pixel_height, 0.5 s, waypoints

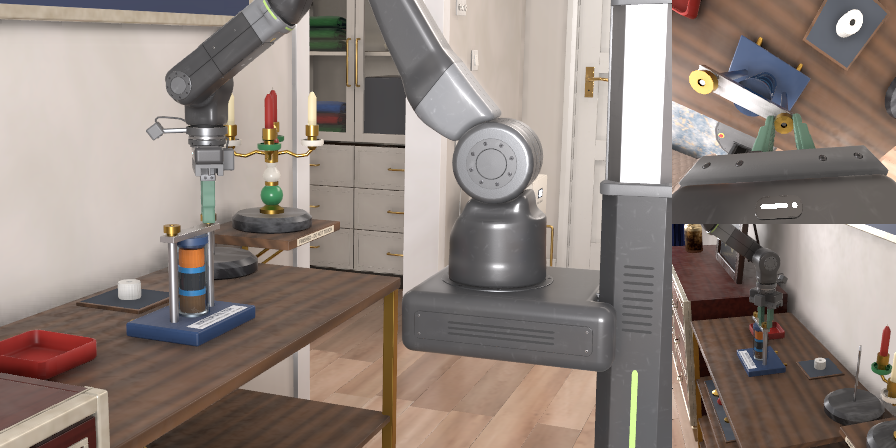R -219 289 1691, 0 100 0, -19 0 98, 25. Base. Camera 476, 0 18 98, 100 0 0

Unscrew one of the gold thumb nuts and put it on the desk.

R208213187500372500475 B499500500
